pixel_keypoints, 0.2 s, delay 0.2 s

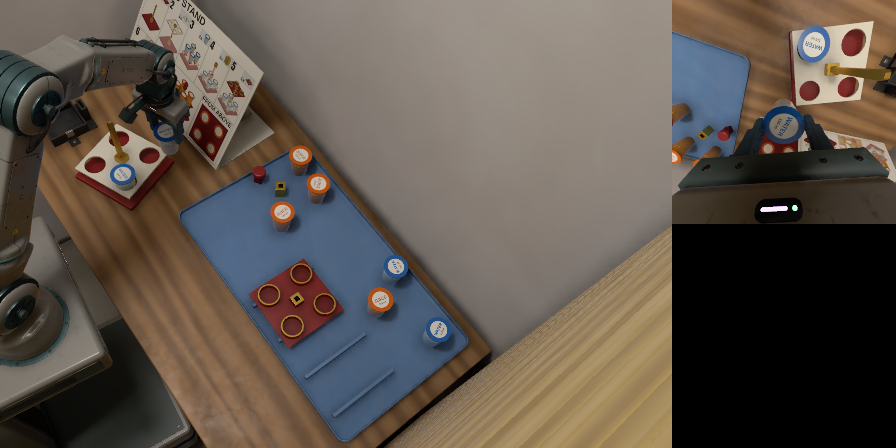R -380 -209 1365, -11 46 88, -87 -48 14, 56. Base. Camera 1330, 12 -46 -88

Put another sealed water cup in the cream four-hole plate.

R300311524320371523296351522 B500500500
